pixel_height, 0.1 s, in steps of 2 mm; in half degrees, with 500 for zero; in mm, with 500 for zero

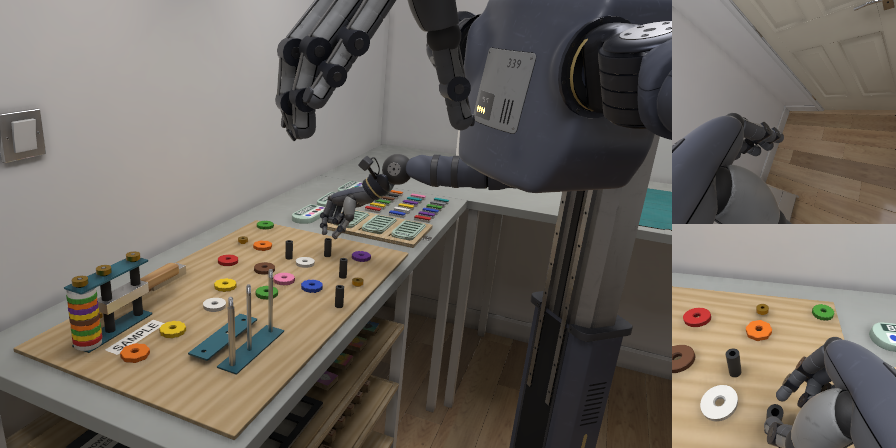R 7 502 1297, -34 86 -37, -75 -1 66, 8, tips 15 30 123, 16 63 124, 6 44 73, -10 40 65, -21 39 59. L 33 61 379, 0 100 0, 96 0 29, 96, tips 15 12 123, 21 -106 124, 4 -106 125, -13 -107 122, -28 -104 102. Camera 1423, 1 35 94, 100 -4 0

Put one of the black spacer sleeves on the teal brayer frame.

R330231460500500500508t499495501i499506501m500500501r500500501l500500501 L381112681
